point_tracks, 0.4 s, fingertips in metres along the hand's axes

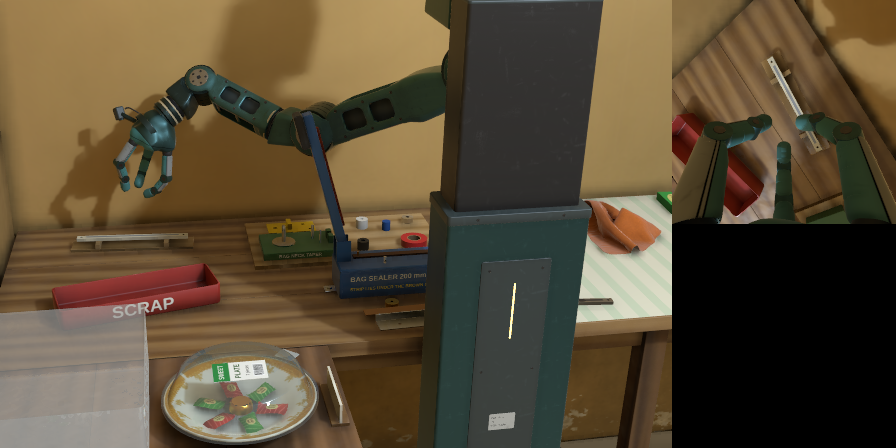R -401 -78 1932, -35 87 34, 76 6 65, 33, tips 0 -25 153, 22 12 152, -22 12 152. Base. Camera 834, 1 -92 -39
0: (154.2, 130.8, 1.892)
1: (125.3, 183.3, 1.915)
2: (148.9, 185.5, 1.950)
3 thumb: (0.000, -0.025, 0.153)
4 index: (0.022, 0.012, 0.152)
5 middle: (-0.022, 0.012, 0.152)
base: (0.000, 0.000, 0.000)

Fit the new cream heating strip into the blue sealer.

0: (155.3, 149.8, 1.908)
1: (126.5, 201.7, 1.931)
2: (150.1, 203.6, 1.965)
3 thumb: (0.000, -0.025, 0.152)
4 index: (0.022, 0.013, 0.152)
5 middle: (-0.022, 0.013, 0.152)
base: (0.000, 0.000, 0.001)
